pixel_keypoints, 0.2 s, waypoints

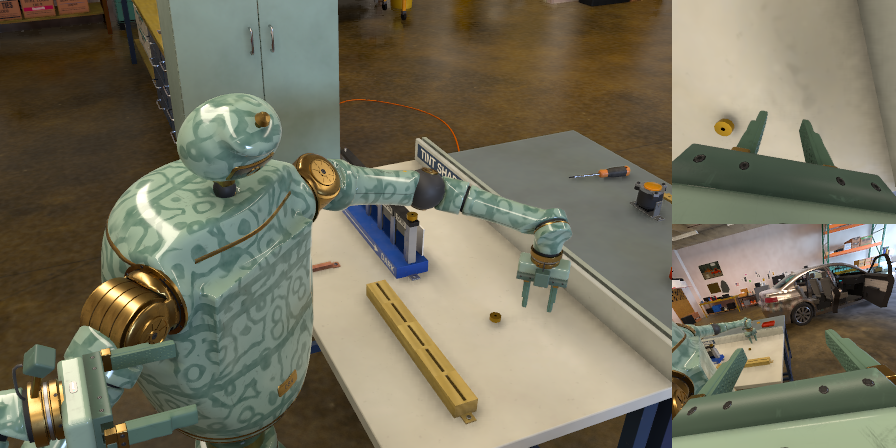R -184 180 776, 92 -15 36, 39 44 -81, 110. L 474 187 1596, 1 86 51, 94 17 -30, 46. Base. Camera 1025, -2 -86 -51

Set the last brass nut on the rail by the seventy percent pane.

R228772500 L704554500711621500683613500 B500500500
